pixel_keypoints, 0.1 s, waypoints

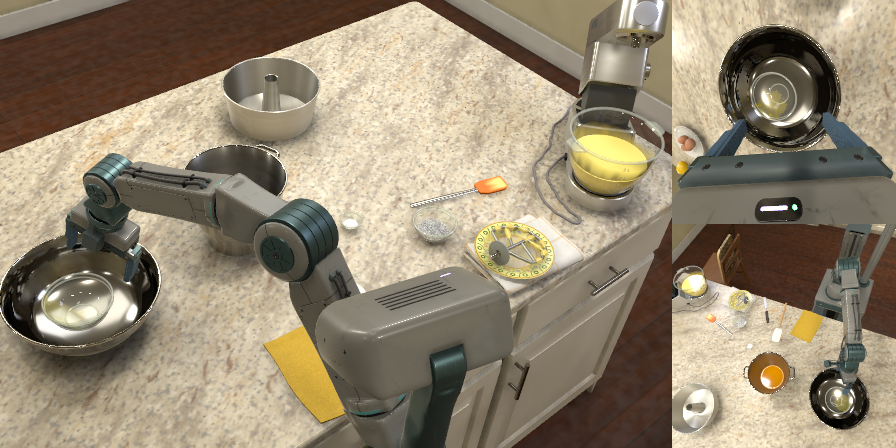R -424 61 1517, -29 58 76, 86 51 -6, 110. Camera 1312, 5 -73 -68

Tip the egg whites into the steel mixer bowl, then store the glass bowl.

done
